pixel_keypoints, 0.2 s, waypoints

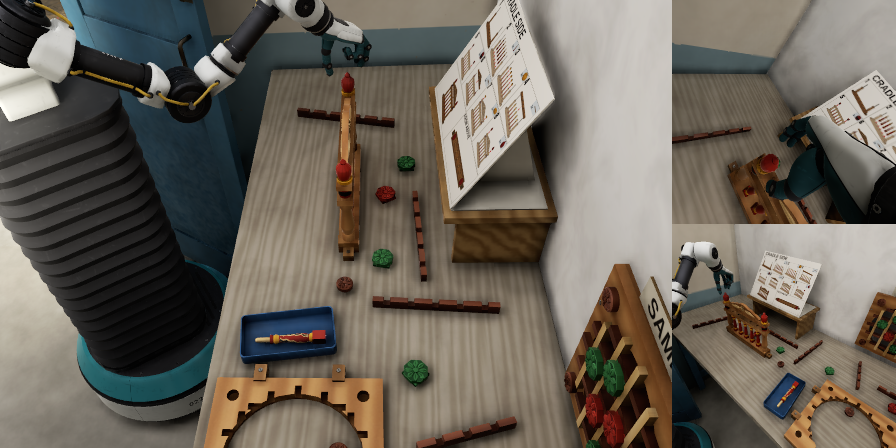R 20 -370 1356, 7 67 74, 87 -40 28, 61, tips 15 9 125, 24 85 125, 6 85 125, -10 41 65, -22 40 59. Base. Camera 1024, -6 -68 -73

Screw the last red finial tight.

R463156474451240474486222477t501500499i501501500m500500500r500500500l501500500
